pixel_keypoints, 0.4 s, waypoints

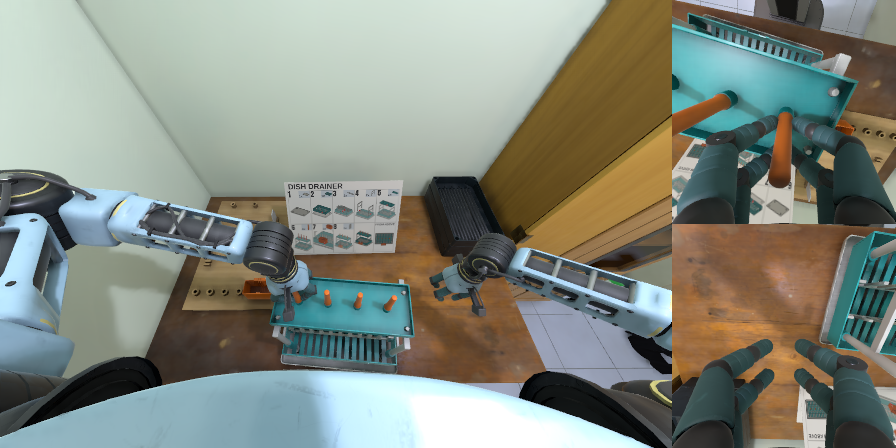R 308 187 625, 0 56 83, -100 5 -3, 22, tips 19 -19 131, 19 19 131, -19 19 131, -19 -19 131. L -94 161 541, 5 55 83, -98 18 -6, 12, tips 18 15 128, 19 -13 130, -19 -7 131, -19 7 131. Base. Camera 830, 0 -57 -82

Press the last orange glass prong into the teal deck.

R629574501617597501599599501t500500499i500501500m500500500r500499500 L449570504449600502473593505t500512503i500488501m500483500r500518500 B500500500
